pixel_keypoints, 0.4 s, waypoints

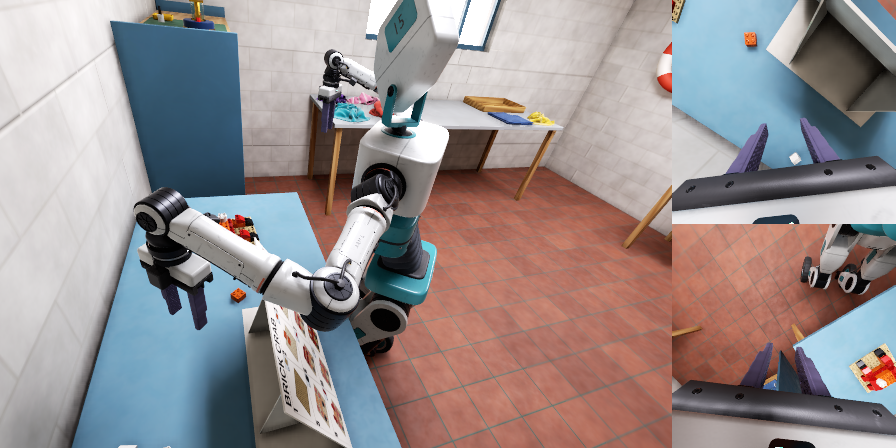R -38 -404 1345, -12 81 58, -38 50 -78, 42. L -306 187 663, -12 80 59, 89 35 -30, 60. Base. Camera 1533, 12 -81 -58

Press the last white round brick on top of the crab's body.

R493311500 L321664395357719437311725373 B500500500
